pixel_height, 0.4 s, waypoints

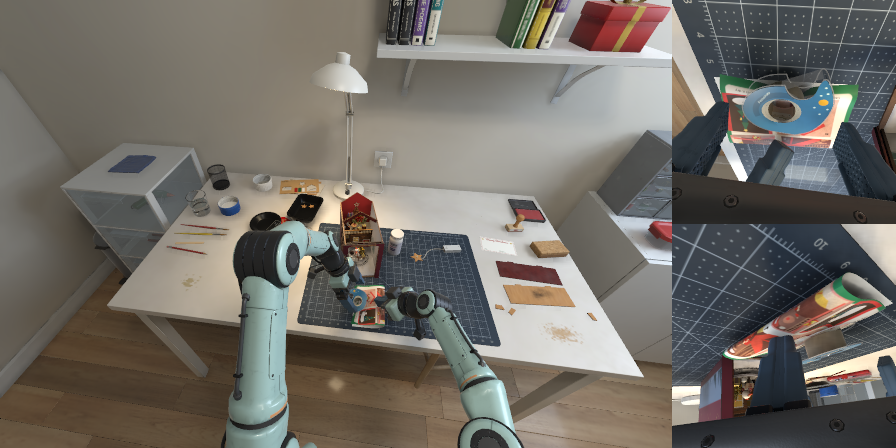R 137 778 463, -45 74 49, -73 0 -68, 0. L 62 759 478, 42 90 -12, 27 0 96, 94. Camera 820, 0 69 72, 100 0 0

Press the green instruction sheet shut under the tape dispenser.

R378304021500500500501 L355293060500500500500
